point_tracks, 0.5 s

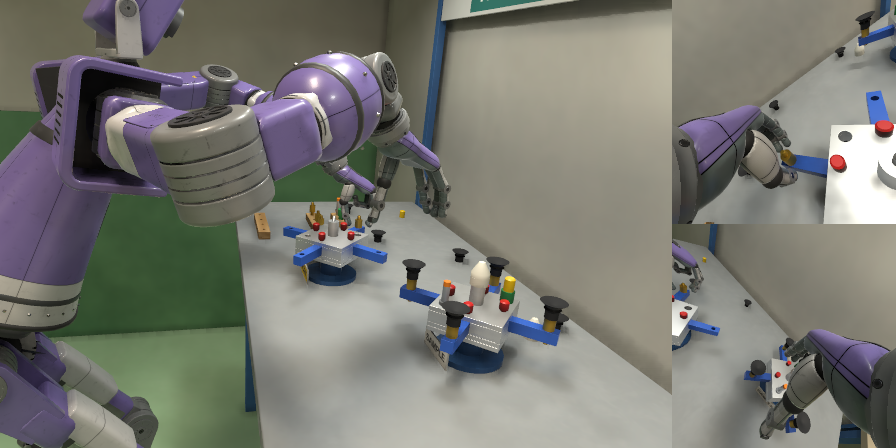R 107 -20 790, -6 95 31, 84 -12 53, 96, tips 15 -12 123, 21 106 124, 4 106 125, -13 107 122. L 56 -8 1219, -3 97 25, -99 0 -10, 34, tips 14 -22 124, 24 -72 125, 7 -71 125, -10 -40 65. Base. Camera 468, 6 -95 -31
0: (410.3, 135.1, 0.753)
1: (373.2, 214.6, 0.759)
2: (428.9, 206.8, 0.821)
3: (0.015, -0.012, 0.123)
4: (0.021, 0.106, 0.124)
5: (0.004, 0.106, 0.125)
6: (-0.013, 0.107, 0.122)
10: (359.8, 171.4, 1.190)
11: (346.8, 219.8, 1.216)
12: (368.7, 219.9, 1.222)
13: (0.014, -0.022, 0.124)
14: (0.024, -0.072, 0.125)
15: (0.007, -0.071, 0.125)
16: (-0.010, -0.040, 0.065)
base: (0.000, 0.000, 0.000)

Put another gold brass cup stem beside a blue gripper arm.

0: (410.2, 135.1, 0.753)
1: (373.1, 214.5, 0.759)
2: (428.8, 206.8, 0.821)
10: (360.0, 159.0, 1.183)
11: (346.9, 208.0, 1.209)
12: (369.0, 208.1, 1.215)
13: (0.015, -0.022, 0.125)
14: (0.024, -0.071, 0.125)
16: (-0.010, -0.040, 0.066)
